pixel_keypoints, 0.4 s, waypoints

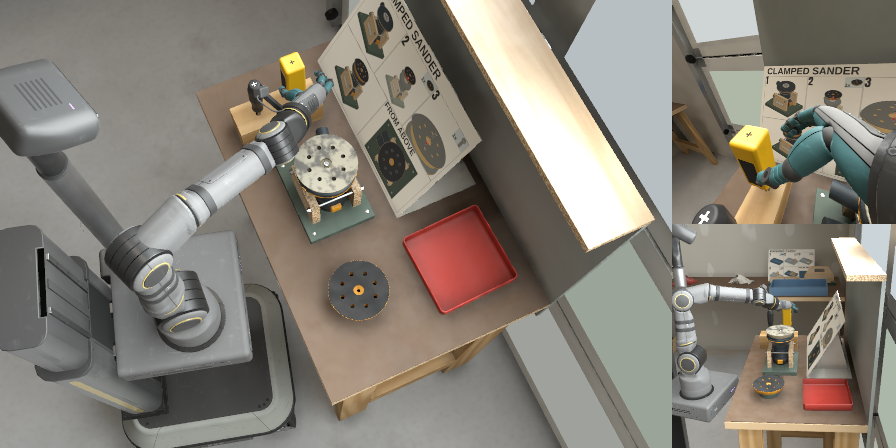R -69 -278 1547, -31 -45 83, 91 -38 14, 64, tips 13 1 105, 18 78 106, 3 78 105. Base. Camera 1586, 1 -32 -95

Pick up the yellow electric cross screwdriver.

R473302533t500500500i500500500m500500500
